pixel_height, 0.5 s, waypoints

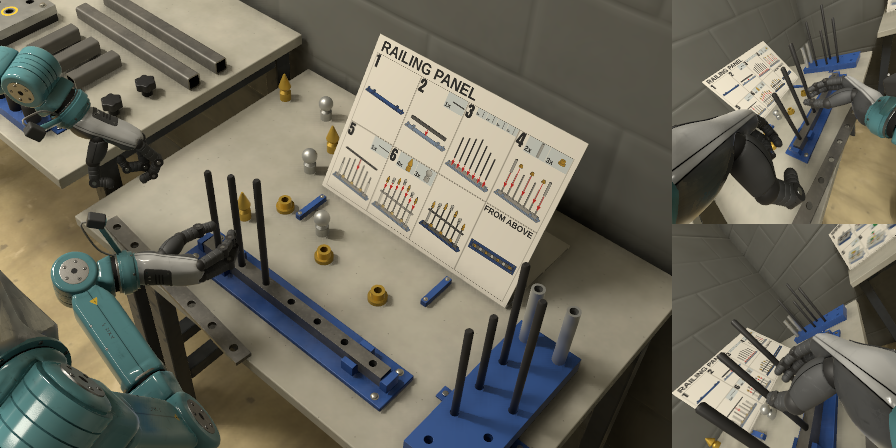R -184 969 899, 57 9 81, 81 4 -58, 25, tips 15 27 125, 24 67 125, 6 66 125. L -334 946 982, 6 97 -25, -98 0 -21, 23, tips 17 -20 107, 16 -74 108, 6 -43 74. Base. Camera 1117, 0 73 69, 100 0 0

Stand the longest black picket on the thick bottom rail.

R237219222500501500501t500500500i500500500m500500500 L127185171500500500499t500501500i500500501m500500500 B500500500
